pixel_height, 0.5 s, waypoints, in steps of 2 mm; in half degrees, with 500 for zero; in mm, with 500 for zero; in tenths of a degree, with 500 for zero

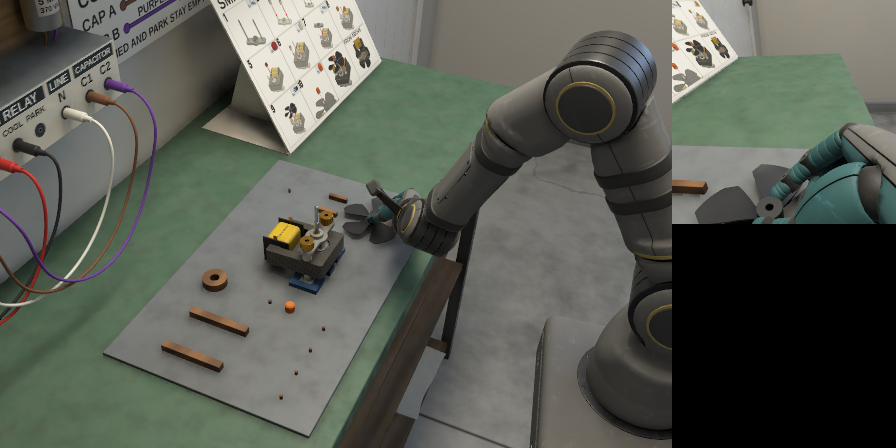R 90 721 908, -59 67 45, 61 1 79, 6, tips 13 27 105, 13 55 105, 5 36 62. Base. Camera 1608, 2 63 77, 100 -3 0

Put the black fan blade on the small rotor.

R377213444500500500494t501508497i501492498m500500497 B501501500
